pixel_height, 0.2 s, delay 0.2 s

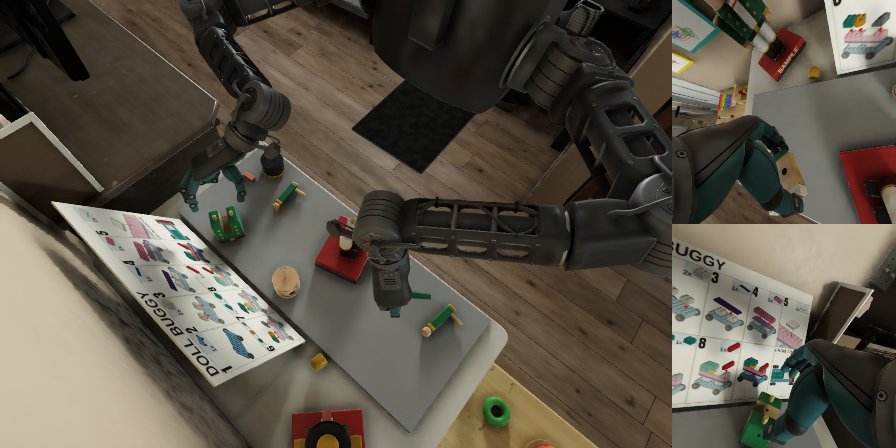R -232 677 419, -9 96 -25, -95 -16 -28, 76, tips 15 1 124, 24 92 125, 6 92 125, -10 40 67. L 118 712 261, 27 86 43, -7 -43 90, 65, tips 14 -5 124, 24 -84 125, 7 -86 125, -10 -42 56. Base. Camera 817, 1 88 48, 100 -2 0

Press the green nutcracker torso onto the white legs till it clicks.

R220205123503499505501t500500500i500500500m500500500r500500500 L394272132521525511486t502471497i499515499m499513498r500500501
